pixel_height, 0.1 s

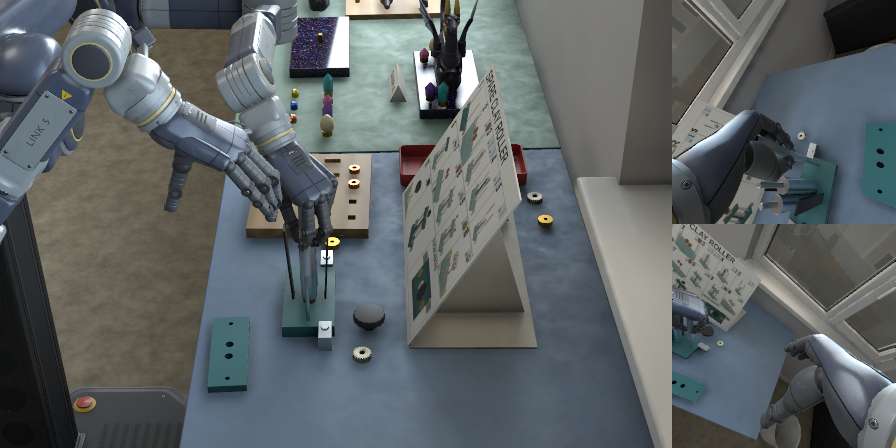R -154 714 1100, 0 100 0, 100 0 -1, 96, tips 15 -12 123, 21 106 124, 4 106 125, -13 107 122, -28 104 102. L -74 928 1328, 2 100 0, -70 2 71, 6, tips 14 -36 123, 24 -56 124, 5 -58 125, -10 -43 56, -22 -42 51. Base. Camera 1100, -2 56 83, 100 3 0

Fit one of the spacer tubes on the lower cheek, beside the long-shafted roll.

R220201386 L302248153500500500494t501492498i499503499m500505498r500500500l501501500 B500500500
